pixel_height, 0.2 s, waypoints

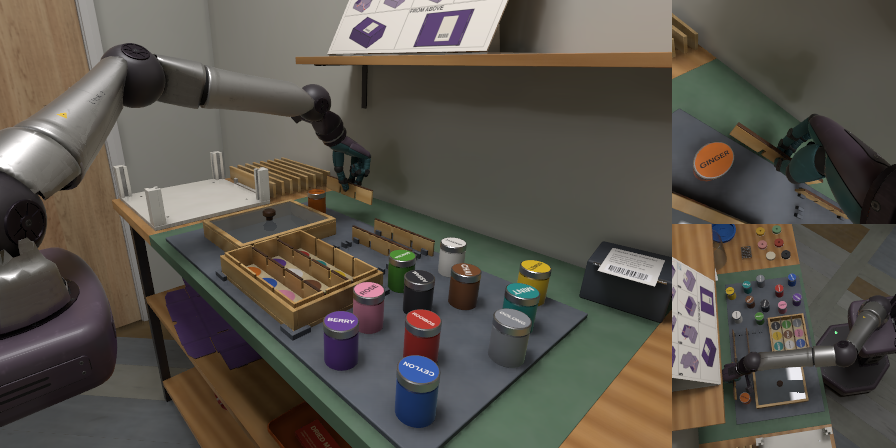R 30 293 1001, 0 100 -1, 78 0 63, 1, tips 15 39 124, 22 55 125, 5 55 125, -10 40 66, -21 39 60. Base. Camera 394, 0 37 93, 100 1 0

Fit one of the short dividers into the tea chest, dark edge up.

R344181116501482500499t500508497i499494498m500496498l500500500 B500500500
